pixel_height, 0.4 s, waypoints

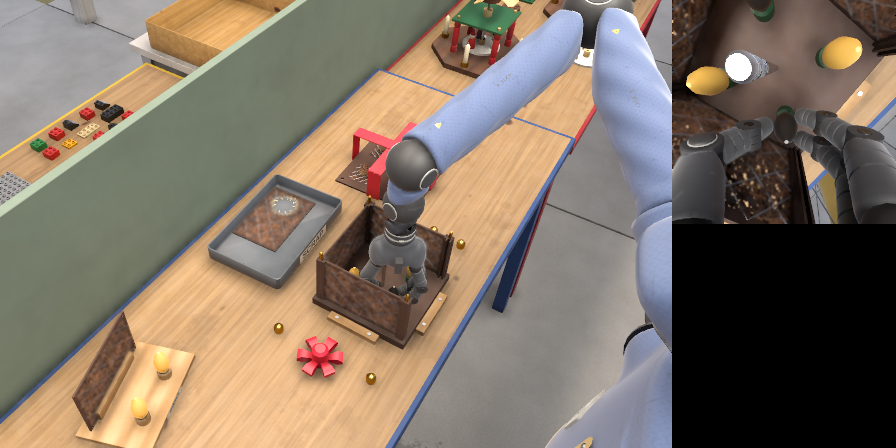R 143 1085 849, 1 100 -1, 100 -1 -3, 24, tips 0 -24 176, 15 22 177, -15 23 178. Base. Camera 1161, 2 72 70, 100 -2 0

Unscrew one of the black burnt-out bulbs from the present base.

R391292076500539500503t500499500i500502500m500500500 B500500500
